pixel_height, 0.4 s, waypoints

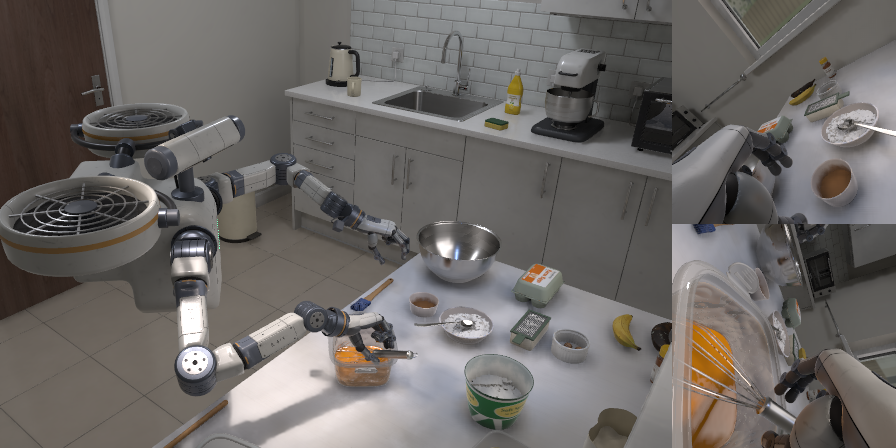R 118 886 1119, 57 80 -17, 58 -26 77, 38, tips 15 21 125, 23 74 126, 6 73 125, -10 41 65, -21 39 59. L 169 821 1455, 38 92 -9, -91 39 12, 48, tips 14 -15 124, 24 -78 125, 6 -78 125, -10 -41 66, -21 -39 59. Camera 975, 1 44 90, 100 -1 0

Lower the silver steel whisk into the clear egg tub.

R378339124500500500502t499498500i500501500m500500500r500499501l501500499 L391256153500500500501t500500500i500500500m500500500r500500500l499500500
